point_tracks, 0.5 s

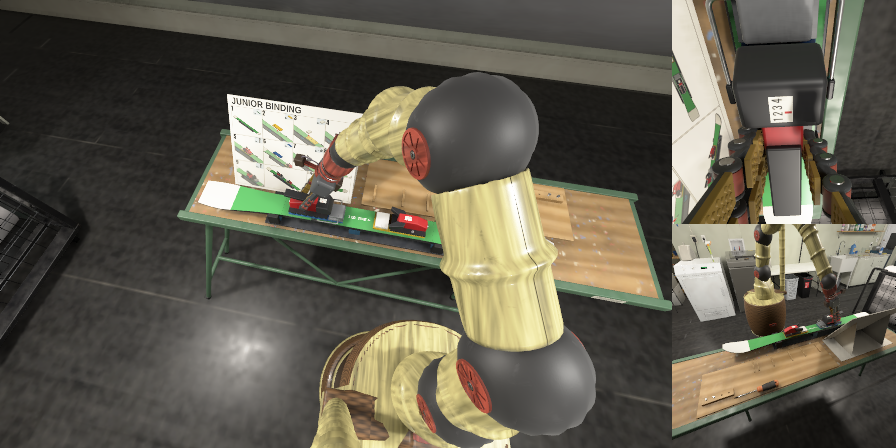R -93 -72 894, -43 34 83, -20 87 -46, 28. Base. Camera 874, 0 -46 -89
0: (320.0, 181.2, 0.793)
1: (306.6, 192.8, 0.905)
2: (302.7, 206.0, 0.883)
base: (0.000, 0.000, 0.000)

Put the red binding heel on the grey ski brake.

0: (320.3, 182.4, 0.798)
1: (307.3, 191.6, 0.912)
2: (302.2, 209.1, 0.883)
